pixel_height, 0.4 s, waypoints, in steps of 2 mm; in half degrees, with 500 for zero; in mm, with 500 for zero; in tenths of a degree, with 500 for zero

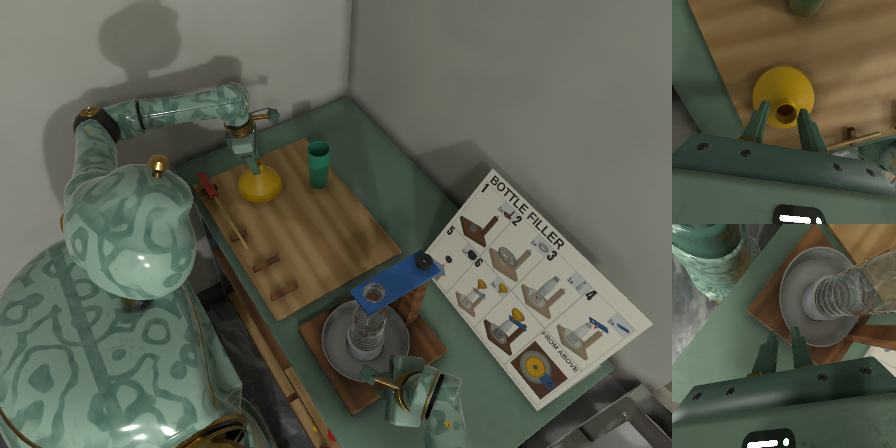R 114 929 308, -26 89 38, 11 -36 93, 20. L -187 948 893, 18 98 1, 8 -1 -100, 40. Base. Camera 1845, 2 80 59, 100 -2 0

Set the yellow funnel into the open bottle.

R383384458 L255164445500500500500 B500500500
